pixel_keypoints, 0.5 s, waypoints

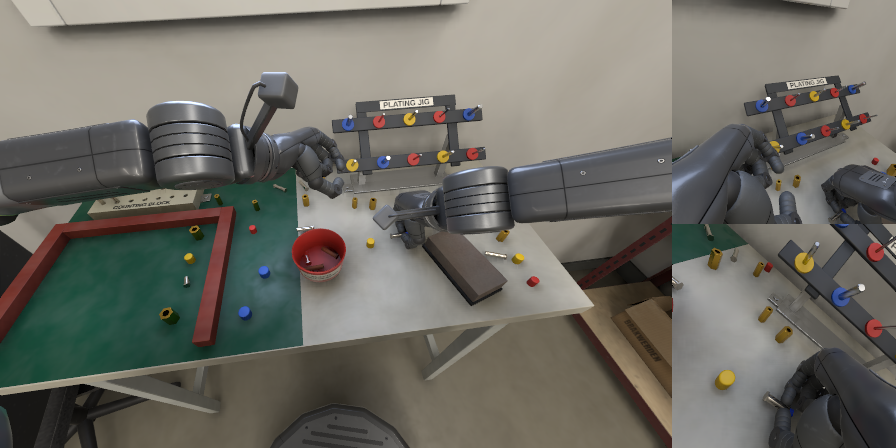R 133 25 516, 2 65 76, -18 -75 64, 0, tips 18 36 105, 19 54 107, 6 44 72, -10 40 64, -21 39 58. L 12 -72 417, 70 46 55, -6 80 -60, 11, tips 17 -29 106, 18 -66 108, 6 -43 74, -10 -40 66, -21 -39 60. Base. Camera 408, -2 -65 -76

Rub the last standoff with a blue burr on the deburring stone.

R581444481569520480565505488t500506498i501495499m500500494r500500495l500500496 L446358499506440503507423496t500500500i499500500m500500499r500500500l500500500 B500500500
